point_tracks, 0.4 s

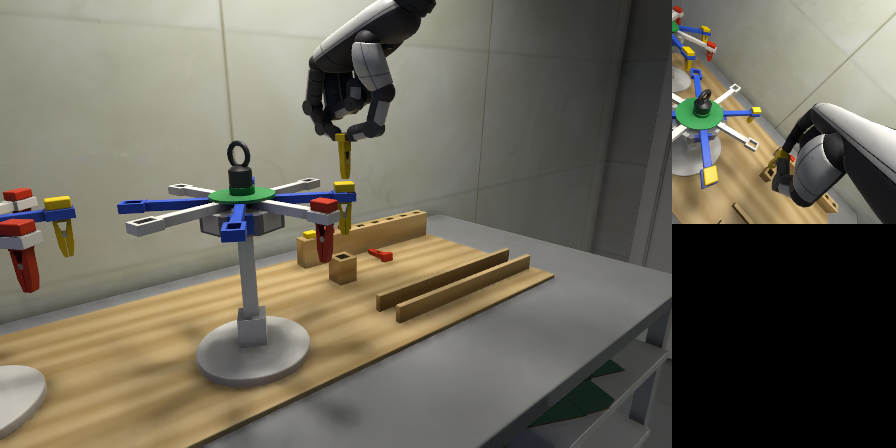R 14 -118 611, -1 95 32, -78 -20 59, 3, tips 24 50 154, 25 83 156, 9 64 89, -14 60 80, -31 59 73. Base. Camera 329, -2 -96 -29
0: (346.2, 52.9, 0.573)
1: (350.8, 142.5, 0.604)
2: (338.4, 141.0, 0.618)
3: (0.024, 0.050, 0.154)
4: (0.025, 0.083, 0.156)
5: (0.009, 0.064, 0.089)
6: (-0.014, 0.060, 0.080)
7: (-0.031, 0.059, 0.073)
base: (0.000, 0.000, 0.000)

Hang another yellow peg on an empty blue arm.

0: (305.6, 18.0, 0.465)
1: (314.0, 129.1, 0.496)
2: (298.9, 128.4, 0.504)
3: (0.025, 0.057, 0.151)
4: (0.027, 0.076, 0.153)
5: (0.009, 0.064, 0.088)
6: (-0.015, 0.061, 0.079)
7: (-0.030, 0.059, 0.073)
